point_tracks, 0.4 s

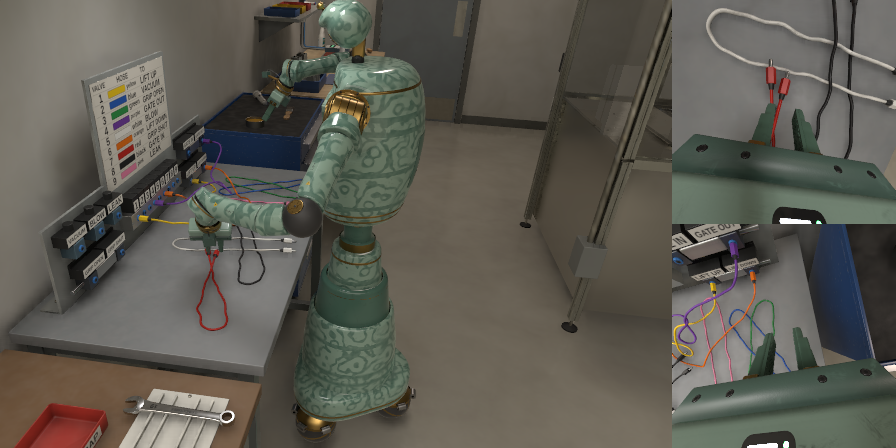R -269 -419 1961, -53 71 46, 13 -47 87, 26. L -352 68 1461, -9 56 82, 99 0 11, 25. Base. Camera 827, 5 -88 -47
0: (280.7, 89.6, 1.906)
1: (264.3, 116.9, 1.941)
2: (267.2, 113.6, 1.981)
10: (208.7, 223.2, 1.362)
11: (221.5, 246.4, 1.463)
12: (205.7, 246.5, 1.458)
base: (0.000, 0.000, 0.000)

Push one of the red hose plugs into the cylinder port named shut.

0: (280.6, 89.7, 1.906)
1: (264.2, 117.0, 1.942)
2: (267.1, 113.7, 1.981)
10: (208.4, 222.7, 1.361)
11: (221.4, 245.9, 1.462)
12: (205.5, 246.0, 1.458)
